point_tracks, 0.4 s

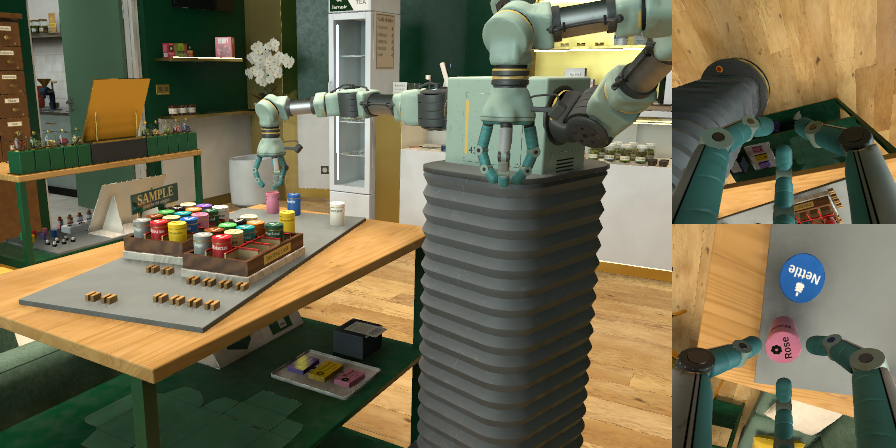R -206 -132 2102, 1 97 23, -65 18 -74, 51, tips 0 -34 147, 29 17 147, -29 17 147. L 287 -81 1099, 1 97 24, -31 23 -92, 26, tips 0 21 147, 18 -10 147, -18 -11 147. Base. Camera 470, 0 -97 -23
0: (270.3, 145.3, 2.074)
1: (279.3, 180.9, 2.128)
2: (263.4, 183.8, 2.075)
3: (0.000, -0.034, 0.147)
4: (0.029, 0.017, 0.147)
5: (-0.029, 0.017, 0.147)
10: (507.9, 103.7, 1.071)
11: (502.9, 177.7, 1.078)
12: (504.9, 173.4, 1.121)
13: (0.000, 0.021, 0.147)
14: (0.018, -0.010, 0.147)
15: (-0.018, -0.011, 0.147)
base: (0.000, 0.000, 0.000)

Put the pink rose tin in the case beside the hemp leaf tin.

0: (270.4, 145.8, 2.076)
1: (279.4, 181.2, 2.130)
2: (263.4, 184.3, 2.078)
5: (-0.029, 0.017, 0.146)
10: (508.3, 103.8, 1.071)
11: (503.3, 177.8, 1.078)
12: (505.3, 173.5, 1.120)
15: (-0.018, -0.011, 0.146)
